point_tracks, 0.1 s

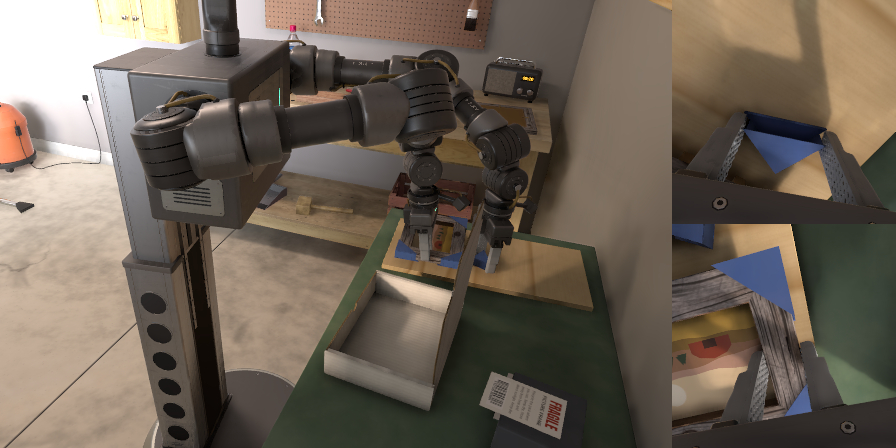R 209 61 1124, 12 88 45, -30 47 -83, 30. L 353 82 1149, -4 86 50, 4 50 -86, 65. Base. Camera 1525, 4 -86 -50
0: (423.2, 202.7, 1.070)
1: (427.0, 244.1, 1.145)
2: (423.9, 255.2, 1.103)
10: (495.2, 213.4, 1.089)
11: (490.3, 268.4, 1.113)
12: (479.4, 247.9, 1.186)
base: (0.000, 0.000, 0.000)

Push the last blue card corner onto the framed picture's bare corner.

0: (423.1, 202.6, 1.069)
1: (426.1, 247.2, 1.132)
2: (424.9, 251.6, 1.116)
10: (495.6, 210.2, 1.086)
11: (490.6, 265.3, 1.110)
12: (479.7, 245.2, 1.182)
